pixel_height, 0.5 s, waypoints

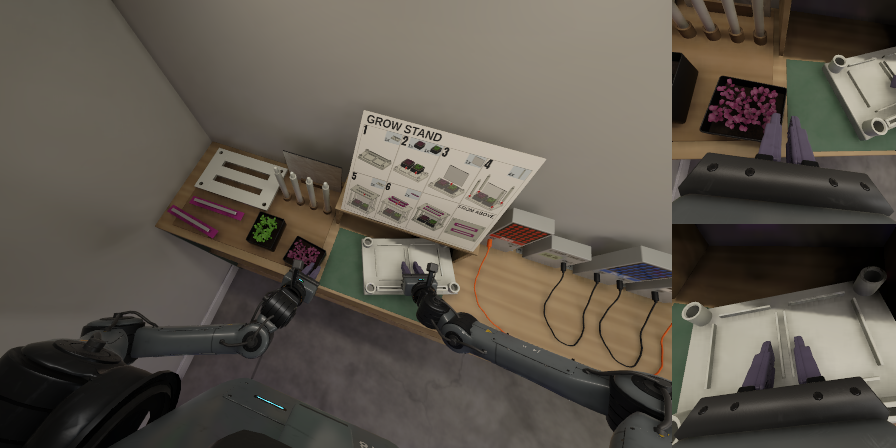R 255 814 159, -1 70 71, 100 0 1, 30. L -71 760 139, 32 73 60, 88 0 -47, 13. Base. Head 20 69. Camera 854, 0 93 36, 100 0 0

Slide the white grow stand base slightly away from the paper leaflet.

R408266039500502500470 L313268094 B500500500
